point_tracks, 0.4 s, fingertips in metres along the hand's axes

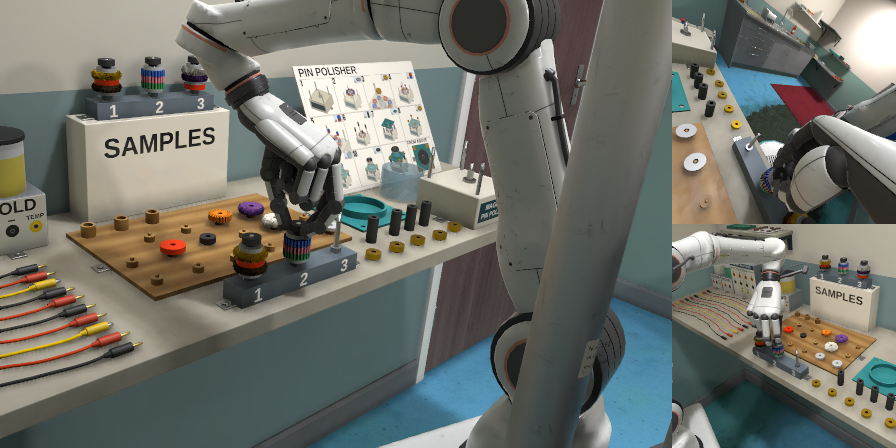R -57 -5 1015, -9 93 37, 97 17 -18, 16, tips 21 47 176, 34 84 178, 8 85 178, -15 61 79, -31 59 72. Base. Camera 463, 10 -93 -36
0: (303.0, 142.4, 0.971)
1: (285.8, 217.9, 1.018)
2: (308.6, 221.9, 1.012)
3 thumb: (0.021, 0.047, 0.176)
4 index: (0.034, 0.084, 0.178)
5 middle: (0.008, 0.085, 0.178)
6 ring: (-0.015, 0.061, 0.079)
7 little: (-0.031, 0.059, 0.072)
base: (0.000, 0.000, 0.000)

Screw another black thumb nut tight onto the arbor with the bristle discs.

0: (303.7, 142.2, 0.973)
1: (294.6, 217.3, 1.025)
2: (300.6, 222.2, 1.008)
3 thumb: (0.027, 0.083, 0.162)
4 index: (0.030, 0.066, 0.171)
5 middle: (0.007, 0.065, 0.168)
6 ring: (-0.015, 0.062, 0.079)
